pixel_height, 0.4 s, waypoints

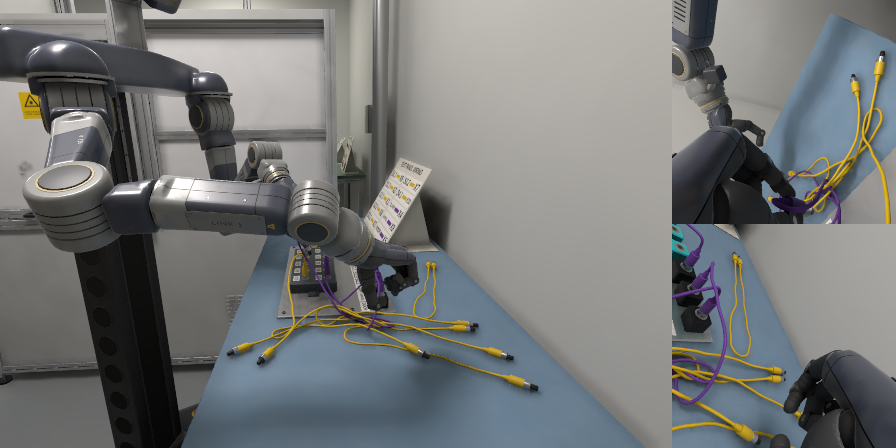R 90 295 572, 25 97 2, 70 -19 69, 10, tips 17 29 106, 18 65 108, 6 44 74, -10 40 66, -21 39 60. L -78 243 777, 50 86 -9, -5 13 99, 1, tips 15 -36 125, 16 -58 126, 7 -45 63, -10 -42 56, -22 -42 51. Base. Camera 405, 0 26 96, 100 1 0

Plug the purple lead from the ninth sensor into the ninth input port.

R419320072459492486501t500500500i500500500m500500500r500500500l500500500 L303237140500460535499t503472488i504527488m500500501r500500500l500500500 B500500500
